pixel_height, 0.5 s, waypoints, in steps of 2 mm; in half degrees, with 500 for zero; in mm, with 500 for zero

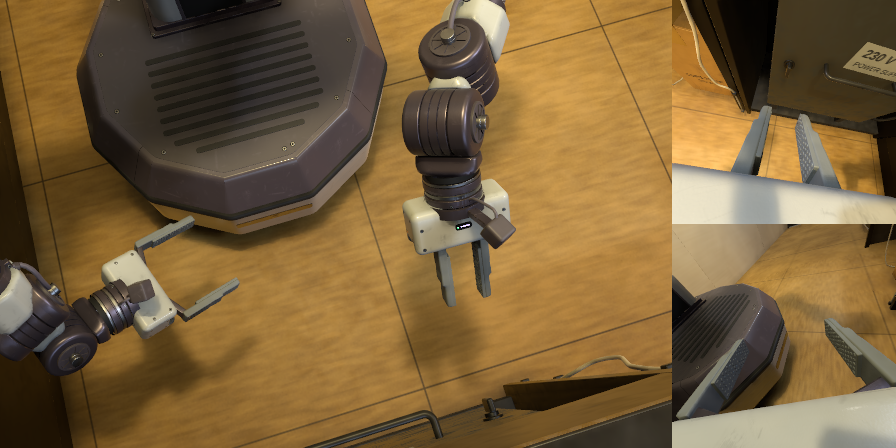R -187 959 201, 74 37 56, 60 2 -80, 104. L 159 808 117, 20 67 -72, -96 0 -26, 32. Camera 1276, 0 97 25, 100 0 0

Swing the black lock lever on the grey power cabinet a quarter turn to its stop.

R211259141 L460301217
